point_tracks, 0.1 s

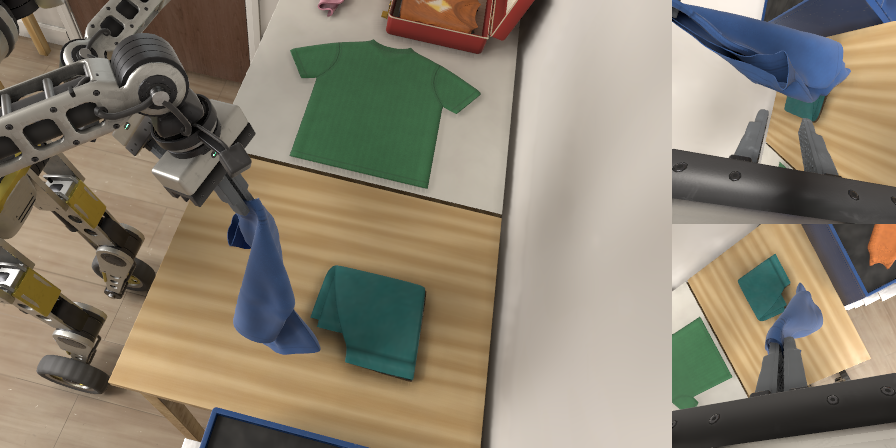R -118 -28 680, 28 55 79, -49 79 -37, 3. L -222 -88 838, 70 68 24, -56 31 76, 36. Base. Camera 1836, 8 -50 -86
0: (194.1, 136.5, 0.585)
1: (245.8, 193.9, 0.684)
2: (235.6, 208.0, 0.675)
10: (130.0, 109.4, 0.809)
11: (184.7, 172.8, 0.859)
12: (197.7, 158.6, 0.816)
base: (0.000, 0.000, 0.000)

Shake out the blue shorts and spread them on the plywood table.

0: (193.9, 136.4, 0.584)
1: (246.0, 194.9, 0.682)
2: (236.6, 207.1, 0.675)
10: (120.5, 118.6, 0.795)
11: (180.2, 178.8, 0.849)
12: (190.3, 168.0, 0.804)
